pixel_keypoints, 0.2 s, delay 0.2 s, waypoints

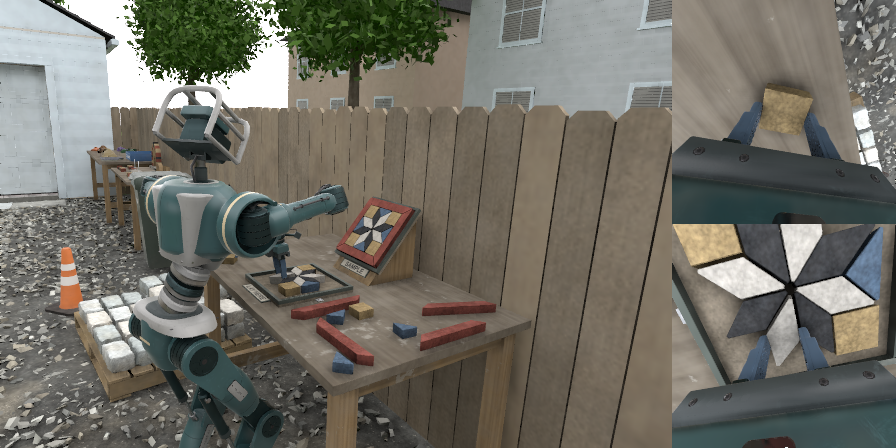R -206 184 1682, 11 96 26, 53 16 -83, 40. L -462 130 1942, -4 97 24, -100 -6 6, 58. Base. Camera 623, 3 -97 -23

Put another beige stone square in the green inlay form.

R440526500440568503449575497 L392503500385542500401544500 B500500499
